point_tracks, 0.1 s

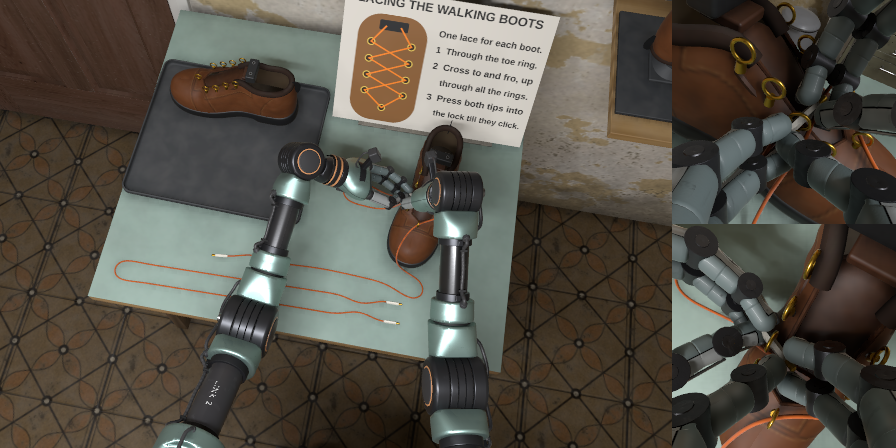R 166 -46 1385, -14 3 99, 97 -21 14, 0, tips 0 -7 146, 12 8 147, -12 3 146. L 133 -62 1409, 84 24 48, 9 82 -56, 0, tips 0 4 146, 12 -4 148, -12 -1 147. Base. Camera 2144, 1 -36 -93
0: (436.4, 195.7, 1.266)
1: (414.5, 200.8, 1.384)
2: (424.1, 198.8, 1.387)
3: (0.000, -0.007, 0.146)
4: (0.012, 0.008, 0.147)
5: (-0.012, 0.003, 0.146)
10: (351.6, 176.3, 1.352)
11: (402.2, 196.3, 1.404)
12: (400.8, 188.3, 1.415)
13: (0.000, 0.004, 0.146)
14: (0.012, -0.004, 0.148)
15: (-0.012, -0.001, 0.147)
base: (0.000, 0.000, 0.000)

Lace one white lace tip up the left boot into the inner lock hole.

0: (436.5, 195.8, 1.267)
1: (414.5, 200.9, 1.384)
2: (424.1, 198.8, 1.387)
3: (0.000, -0.004, 0.144)
4: (0.012, 0.003, 0.145)
5: (-0.012, 0.001, 0.145)
10: (351.8, 176.3, 1.352)
11: (402.3, 196.4, 1.404)
12: (400.9, 188.3, 1.415)
13: (0.000, 0.009, 0.145)
14: (0.012, -0.008, 0.146)
15: (-0.012, -0.008, 0.147)
